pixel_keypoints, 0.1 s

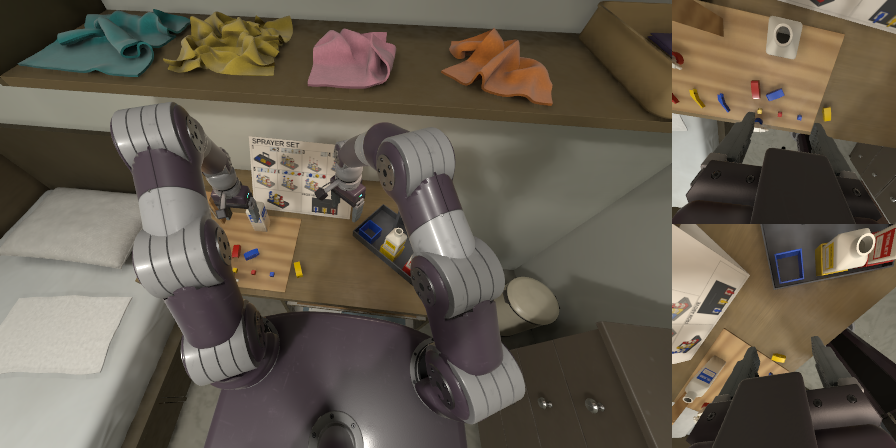R 32 -46 799, -1 55 83, 71 59 -38, 75. L -294 -25 805, 0 55 83, 99 10 -6, 79. Base. Camera 904, 0 -55 -84

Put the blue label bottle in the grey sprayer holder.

R511437500498464500520490499 L393449499422489499391484499 B500523500
